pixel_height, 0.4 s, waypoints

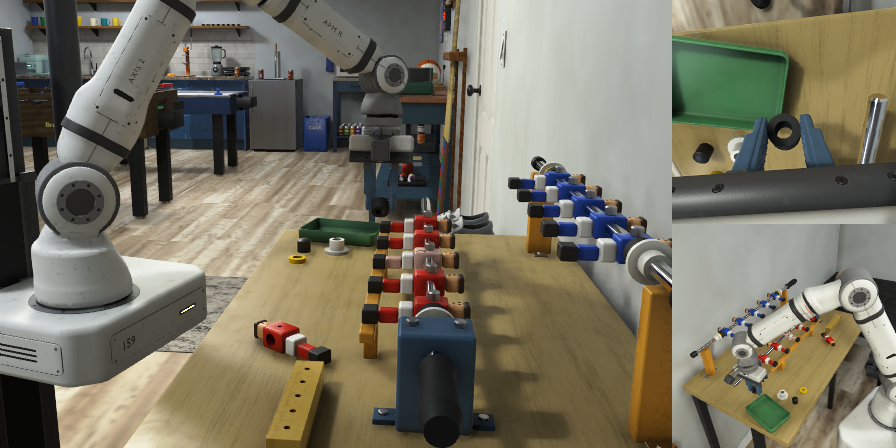R 80 259 1254, -1 99 -10, 99 0 -12, 30. Camera 331, 0 23 97, 100 0 0

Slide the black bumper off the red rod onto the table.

R350215068554500494470
